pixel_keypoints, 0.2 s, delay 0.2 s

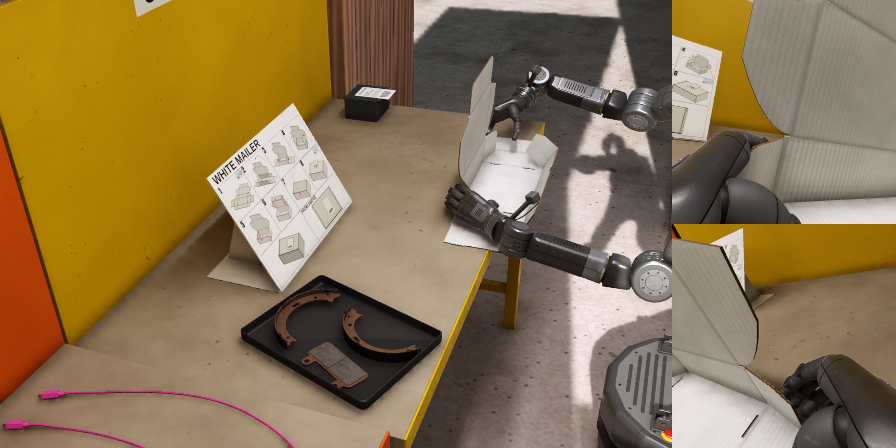R 475 -250 2195, -8 92 -38, -99 -3 13, 52, tips 15 13 124, 21 81 125, 4 80 125, -12 81 122, -27 82 109. L 350 -60 1953, 8 -13 99, 83 56 0, 87, tips 33 2 124, 21 -100 125, 4 -101 125, -12 -101 122, -28 -101 104. Base. Camera 1810, -5 -85 -52

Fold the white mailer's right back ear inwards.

R672327480681383480658382481t500500501i500499500m500501500r500500500 L643479508655491507618453508t481515495i500504501m500500500r500500500l500500500 B500500500
